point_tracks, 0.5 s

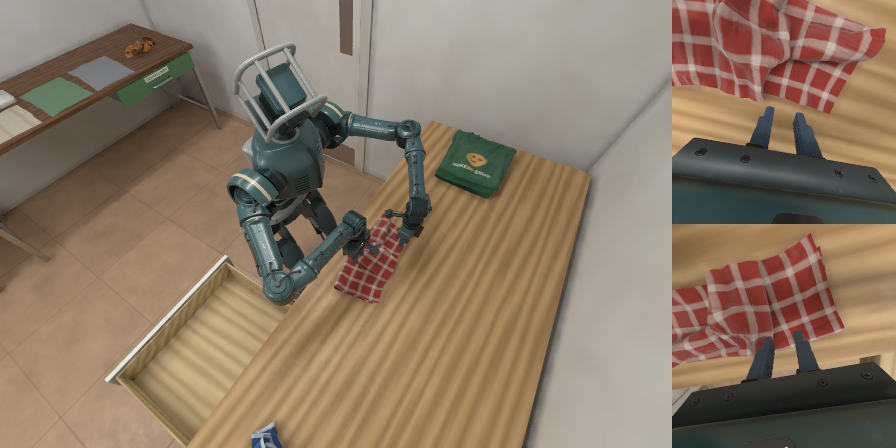R 82 121 1118, 11 61 79, -55 70 -46, 28. L 256 61 1154, -4 54 84, 54 -69 48, 28. Base. Camera 1902, -4 -57 -82
0: (355.1, 237.3, 1.024)
1: (360.5, 251.1, 1.129)
2: (353.8, 260.9, 1.107)
10: (410.4, 221.8, 1.054)
11: (405.3, 234.6, 1.166)
12: (399.8, 243.8, 1.143)
base: (0.000, 0.000, 0.000)

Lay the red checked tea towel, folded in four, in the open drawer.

0: (366.4, 255.2, 1.001)
1: (369.3, 267.0, 1.108)
2: (362.5, 277.2, 1.086)
10: (414.3, 215.1, 1.088)
11: (410.4, 228.8, 1.198)
12: (405.0, 237.5, 1.176)
base: (0.000, 0.000, 0.001)
